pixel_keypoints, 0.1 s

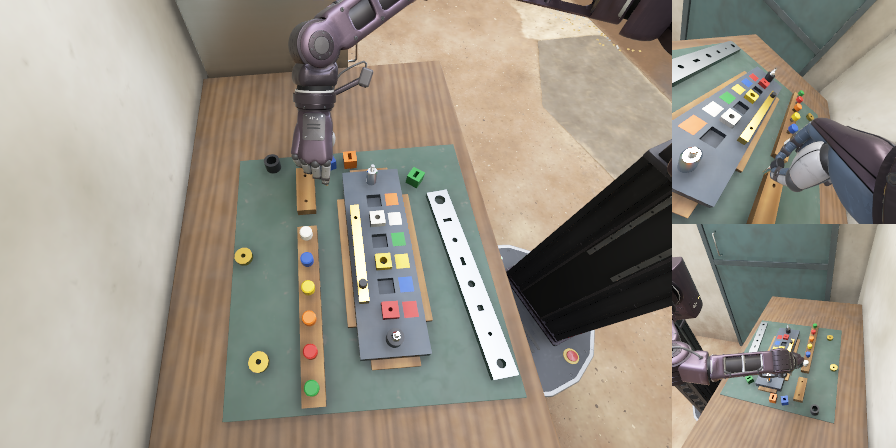R -20 -88 610, 3 46 89, -7 89 -46, 1, tips 13 31 104, 15 51 106, 6 37 54, -8 34 48, -18 34 43. Base. Camera 599, -3 -46 -89

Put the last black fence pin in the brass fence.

R505378464506443468506454472t503516494i500485494m500500500r500501500l501500500 B500500500
